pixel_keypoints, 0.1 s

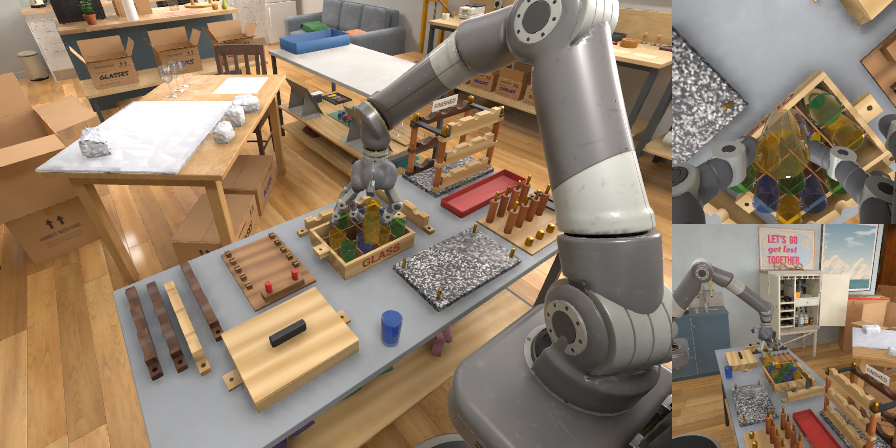R 95 -20 989, 1 79 61, -97 -12 18, 42, tips 0 -35 175, 30 96 176, 0 30 178, -30 98 175. Base. Camera 784, -3 -79 -62

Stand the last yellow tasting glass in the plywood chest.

R525414540532472540515469536t500515496i500499501m500478493r500498501 B500500500
